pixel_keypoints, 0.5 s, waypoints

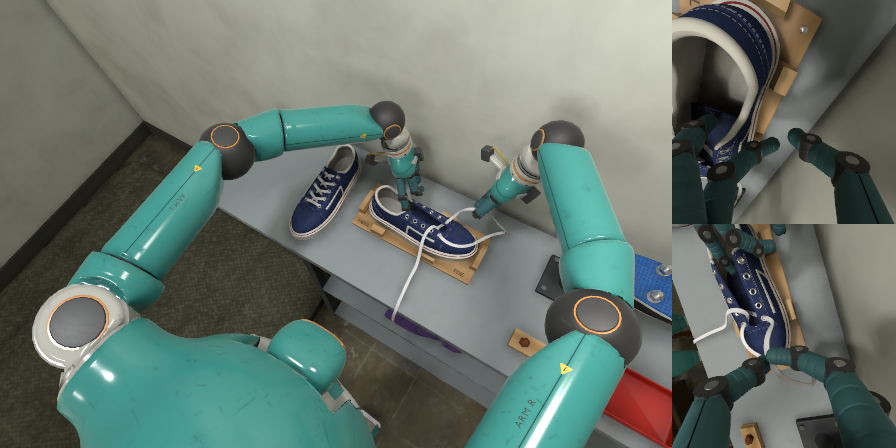R 307 -33 834, -15 39 91, 74 -56 37, 14, tips 0 -17 146, 12 -8 134, -12 37 146. L 189 -95 944, 40 43 81, 19 -91 38, 38, tips 0 12 145, 12 -74 145, -12 -12 146. Base. Camera 1693, -10 -42 -90

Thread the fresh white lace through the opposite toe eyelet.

R689453504645497499653488499t500501500i500499500m500501500 L565396500580425499577453501t500500501i500506503m500500500 B500500500
